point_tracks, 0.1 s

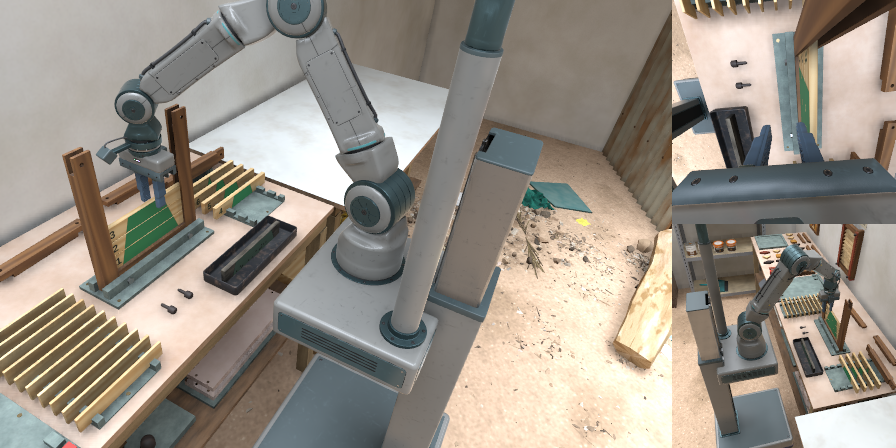R -401 -56 1041, -10 79 60, -89 -35 31, 32. Base. Camera 827, 10 -79 -60
0: (144.2, 148.8, 0.969)
1: (161.1, 201.3, 1.033)
2: (142.9, 193.4, 1.049)
base: (0.000, 0.000, 0.000)

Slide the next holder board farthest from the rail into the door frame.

0: (171.3, 146.7, 0.989)
1: (185.2, 197.9, 1.054)
2: (169.0, 191.1, 1.068)
